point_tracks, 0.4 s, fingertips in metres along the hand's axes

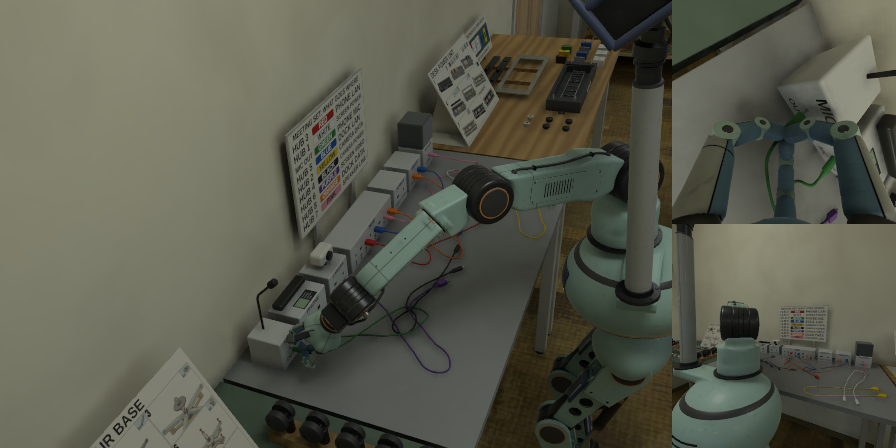R -74 300 1615, -43 57 70, 0 -77 63, 1, tips 0 -7 134, 6 4 130, -8 8 134. Base. Camera 1977, -9 -83 -55
0: (324.6, 327.5, 1.531)
1: (303.0, 355.5, 1.608)
2: (303.3, 347.6, 1.621)
3 thumb: (0.000, -0.007, 0.134)
4 index: (0.006, 0.004, 0.130)
5 middle: (-0.008, 0.008, 0.134)
base: (0.000, 0.000, 0.000)

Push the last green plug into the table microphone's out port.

0: (321.9, 326.6, 1.534)
1: (300.4, 354.4, 1.612)
2: (300.7, 346.8, 1.624)
3 thumb: (0.000, 0.005, 0.124)
4 index: (-0.003, -0.002, 0.123)
5 middle: (0.005, -0.003, 0.122)
